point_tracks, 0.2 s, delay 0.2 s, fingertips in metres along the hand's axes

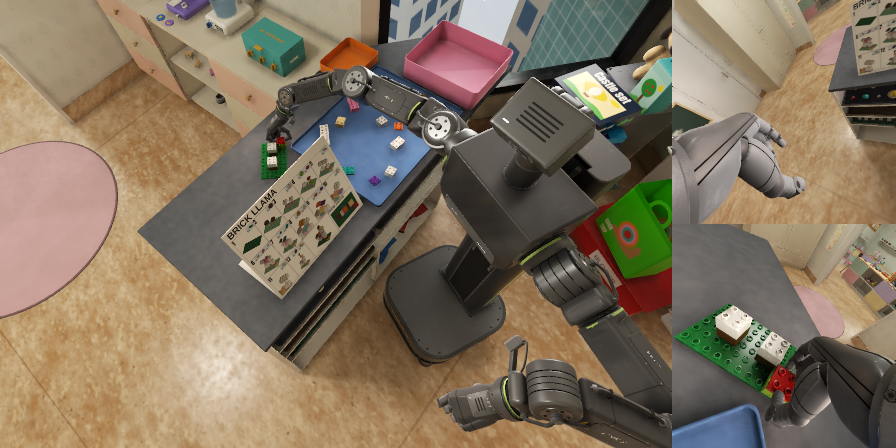R -205 -307 1432, 23 58 78, -97 15 17, 16, tips 14 18 90, 14 58 91, 5 37 56, -9 35 50, -18 33 46. L 227 328 713, 6 44 90, 98 -21 4, 30, tips 13 -10 104, 12 -69 105, 5 -37 63, -8 -34 55, -17 -32 50. Base. Camera 1157, -6 -45 -89
0: (268.6, 115.3, 1.339)
1: (284.9, 140.1, 1.429)
2: (275.7, 141.9, 1.435)
3 thumb: (0.014, 0.018, 0.090)
4 index: (0.014, 0.058, 0.091)
5 middle: (0.005, 0.037, 0.056)
6 ring: (-0.009, 0.035, 0.050)
7 little: (-0.018, 0.033, 0.046)
10: (474.0, 396.7, 0.606)
11: (469.6, 395.9, 0.714)
12: (443.7, 402.0, 0.712)
13 thumb: (0.013, -0.010, 0.104)
14 index: (0.012, -0.069, 0.105)
15 middle: (0.005, -0.037, 0.063)
16 ring: (-0.008, -0.034, 0.055)
17 little: (-0.017, -0.032, 0.050)
base: (0.000, 0.000, 0.000)

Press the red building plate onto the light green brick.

0: (269.0, 116.8, 1.344)
1: (283.4, 141.7, 1.436)
2: (278.0, 142.8, 1.439)
3 thumb: (0.014, 0.021, 0.089)
4 index: (0.015, 0.054, 0.091)
5 middle: (0.005, 0.037, 0.055)
6 ring: (-0.009, 0.036, 0.048)
7 little: (-0.018, 0.034, 0.045)
10: (473.3, 396.6, 0.606)
11: (469.2, 395.8, 0.715)
12: (443.2, 402.0, 0.713)
13 thumb: (0.012, -0.010, 0.105)
16 ring: (-0.008, -0.034, 0.054)
base: (0.000, 0.000, 0.001)
